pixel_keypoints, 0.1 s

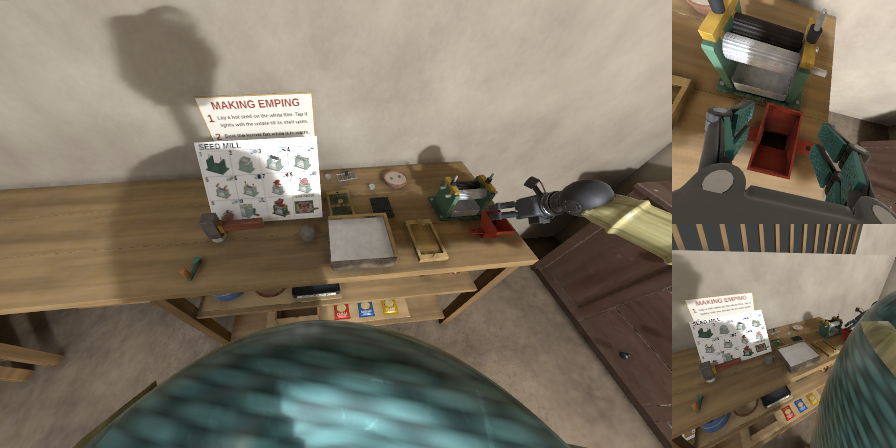R 572 -40 752, -4 9 100, 100 -4 4, 82. Camera 674, 0 -64 -77

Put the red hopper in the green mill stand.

R696479523
